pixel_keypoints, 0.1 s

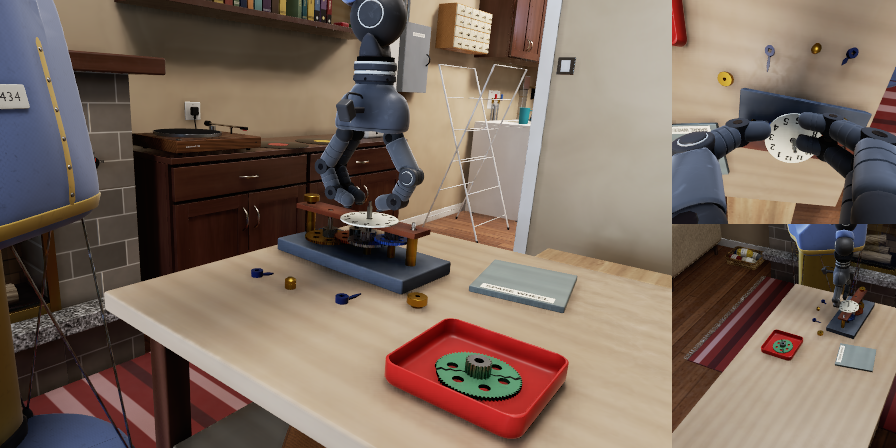R 47 -27 757, -4 97 26, -81 -18 56, 30, tips 0 -27 159, 15 26 160, -15 26 160. Camera 278, 4 -97 -26

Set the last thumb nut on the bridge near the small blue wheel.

R548361466559488478528483456t500500500i500500500m500500500
